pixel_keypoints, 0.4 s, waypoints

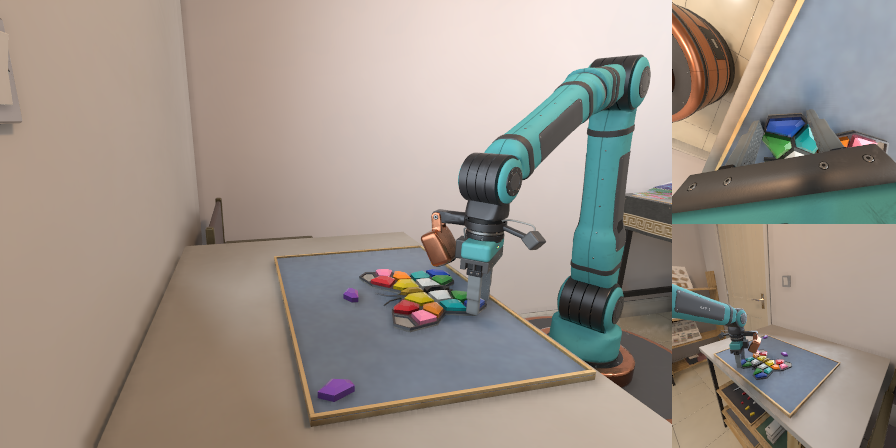R 262 139 742, 0 97 25, -55 21 -81, 62. Camera 355, 0 -97 -26

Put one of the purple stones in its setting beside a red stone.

R647510497647592500634617493
